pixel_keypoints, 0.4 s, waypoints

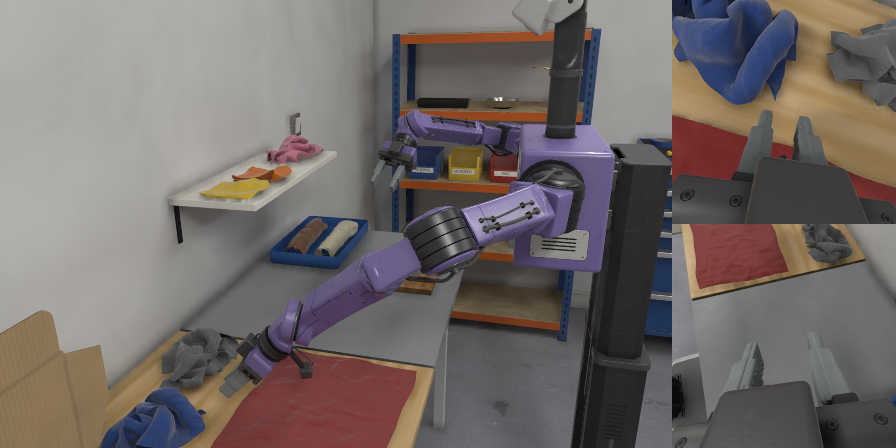R 130 -111 1578, -44 82 -37, -87 -29 40, 45. L -210 320 1150, -67 65 34, 16 -33 93, 24. Base. Camera 732, -3 -95 -32

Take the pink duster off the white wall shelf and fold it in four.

R564388500557443500536434500 L416708502386743513373773496 B500500500
